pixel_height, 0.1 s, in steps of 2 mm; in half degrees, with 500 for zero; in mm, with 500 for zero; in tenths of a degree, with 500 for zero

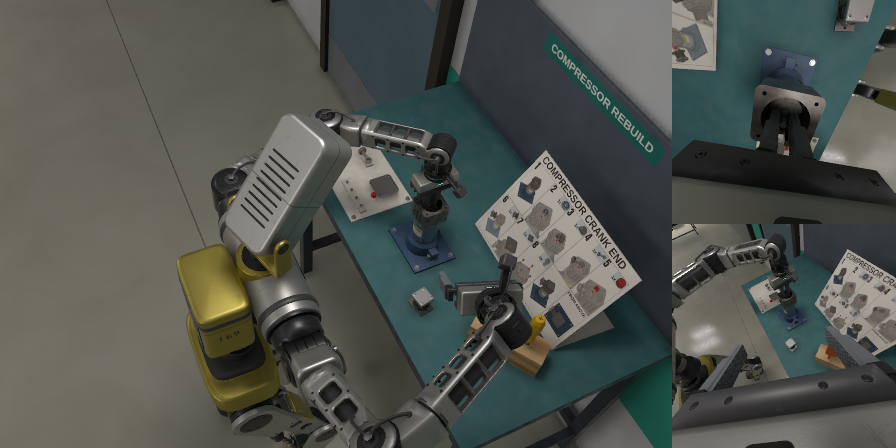R 300 1090 668, -6 59 81, 100 0 7, 110. L 286 1362 1056, 0 100 -1, -92 0 -40, 14. Base. Camera 2343, 3 81 59, 100 -3 0

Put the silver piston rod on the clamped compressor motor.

R473276626 L429201494 B500500500
